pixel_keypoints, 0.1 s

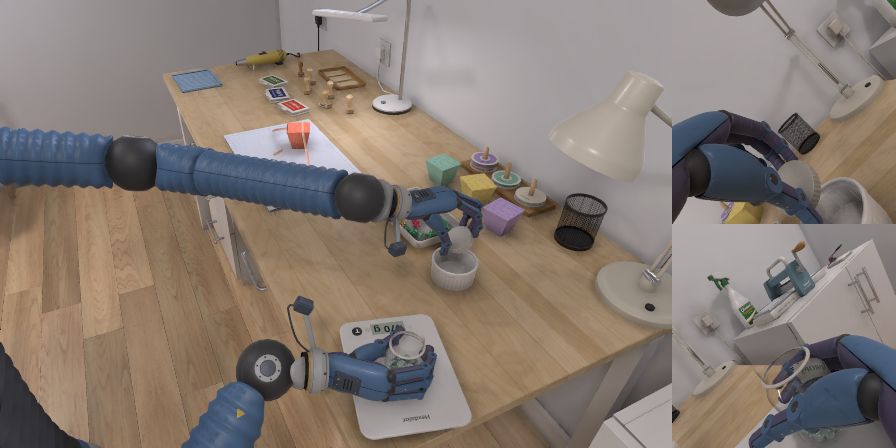R 119 189 782, 70 -24 67, 70 43 -58, 42, tips 12 14 147, 22 74 139, 5 67 141, -11 79 138. L 233 30 936, 51 58 64, -81 58 12, 52, tips 15 -8 144, 23 -74 142, 6 -76 143, -11 -69 138. Camera 680, 0 -80 -60

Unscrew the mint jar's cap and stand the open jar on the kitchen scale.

R523724501561661496585686505t501515500i500492499m500495499r500497500 L595470503607539502631514504t501474501i498517496m500512496r500501500
